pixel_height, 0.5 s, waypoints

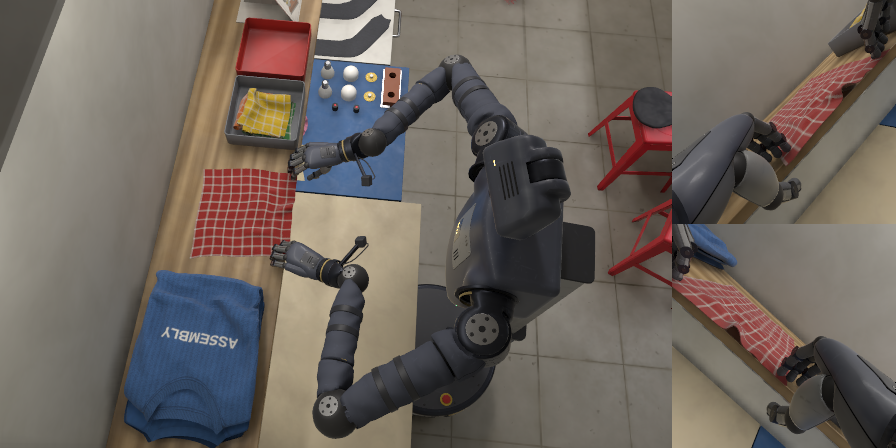R -73 1372 731, -50 87 -4, -86 -50 -13, 36, tips 15 22 124, 21 72 126, 4 73 126, -13 73 121, -28 75 109. L -103 1373 495, -45 87 20, 76 50 -43, 36, tips 15 -22 124, 21 -72 125, 4 -73 125, -12 -73 122, -28 -75 109. Base. Camera 1784, 1 92 39, 100 -1 0

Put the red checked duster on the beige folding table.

R303177403494502540501t500500500i500500500m500500500r500500500l500499500 L289257402521498535499t500500500i500500500m500500500r500501500l500500500 B500500500
